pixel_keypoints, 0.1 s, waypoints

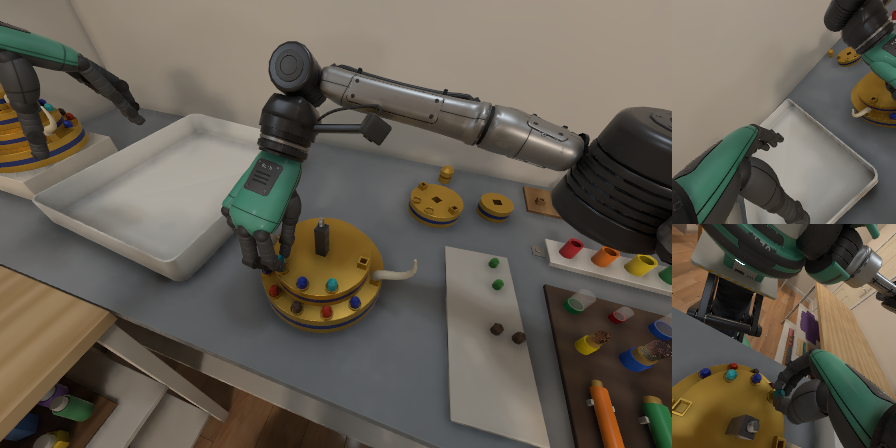R -77 44 378, -1 70 71, -48 62 -62, 5, tips 15 36 124, 23 57 125, 6 56 125, -10 43 56, -22 42 51. L -328 -124 368, -1 70 72, -57 58 -58, 96, tips 15 12 123, 21 -106 124, 4 -106 125, -13 -107 122, -28 -104 102. Base. Head -3 31. Camera 405, 1 -70 -72

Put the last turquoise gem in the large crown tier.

R428442501447538497438554506t500507498i499497499m500495498r500500499l501499501 L183197500 B500500500 E499499
